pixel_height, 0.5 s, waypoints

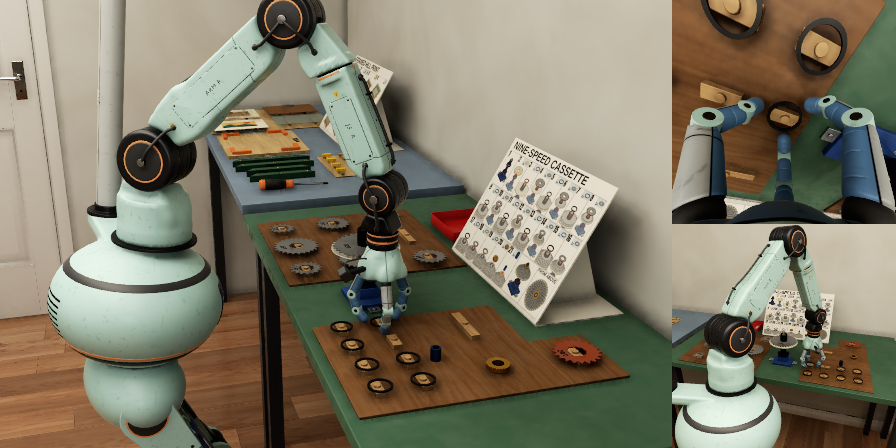R 79 699 1434, -1 100 1, -13 -1 99, 53, tips 0 -34 147, 30 17 146, -30 17 146. Base. Camera 718, 0 33 94, 100 1 0

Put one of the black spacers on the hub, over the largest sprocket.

R381318018500501500489t500507500i495497500m505497500 B500500500
